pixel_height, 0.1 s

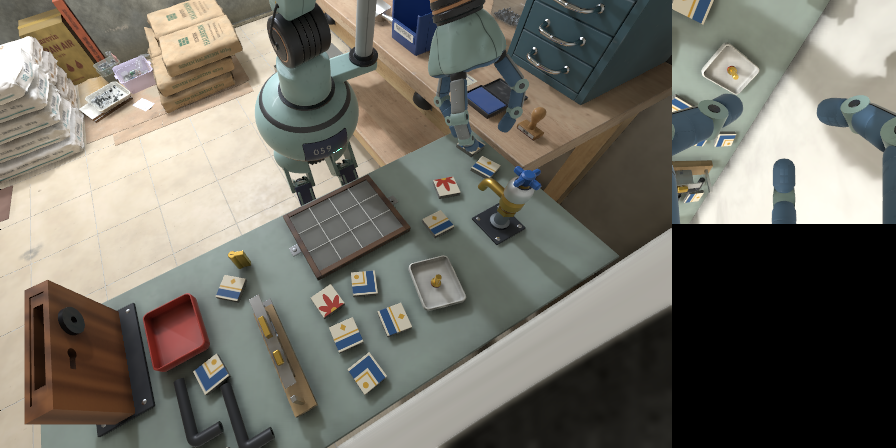R 175 344 360, 29 85 -44, 44 -52 -73, 57, tips 0 -41 146, 30 17 146, -30 17 146. Base. Camera 642, -7 85 53, 100 9 0

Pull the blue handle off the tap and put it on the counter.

R513129280519486515509t500500500i506503501m494503501 B500500500
